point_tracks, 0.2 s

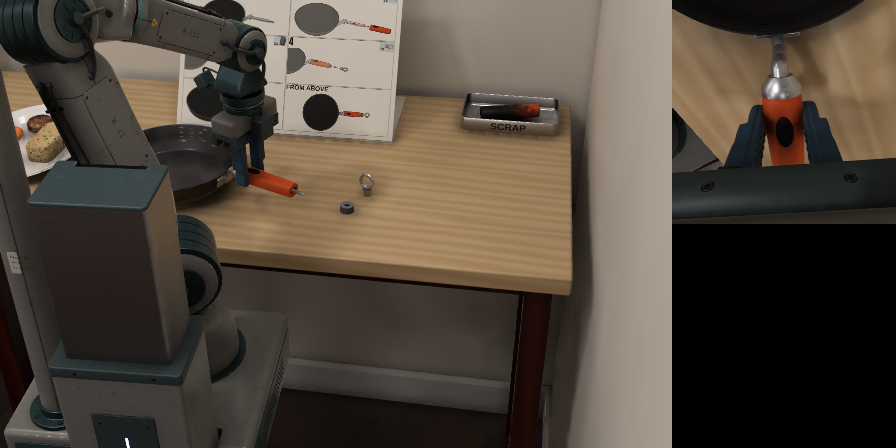R -141 -83 1573, 3 83 56, 57 -47 67, 29. Base. Camera 1723, -3 -83 -55
0: (242.9, 106.5, 1.507)
1: (239.7, 178.9, 1.557)
2: (258.4, 165.8, 1.590)
base: (0.000, 0.000, 0.000)

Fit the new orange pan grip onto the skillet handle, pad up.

0: (242.7, 106.6, 1.507)
1: (236.5, 181.1, 1.551)
2: (261.1, 163.7, 1.595)
